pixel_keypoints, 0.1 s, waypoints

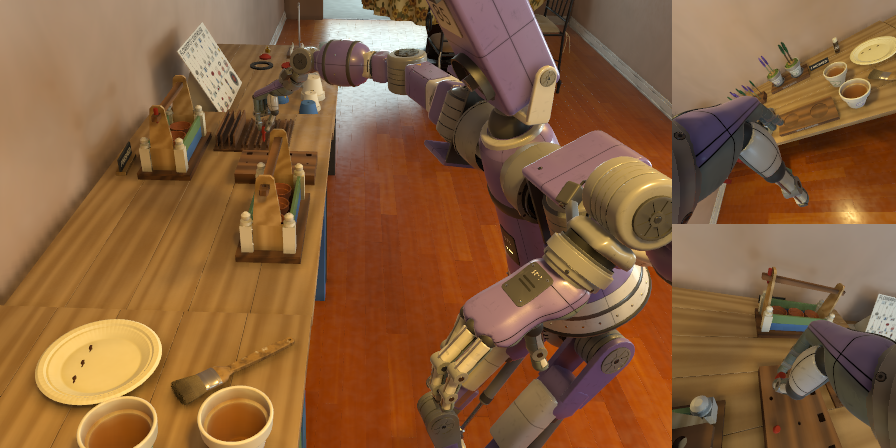R -200 -268 1731, -14 94 32, -85 -28 45, 2, tips 15 33 124, 16 55 126, 6 45 62, -10 43 55. L 159 153 651, -1 85 53, 96 -14 24, 96, tips 15 12 123, 21 -106 124, 4 -106 125, -13 -107 122. Base. Camera 1663, 1 -85 -53

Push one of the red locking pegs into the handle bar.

R434266472434335471430334467t501512496i503487494m500500500r500500500 L670579500702702500601734500 B499500500
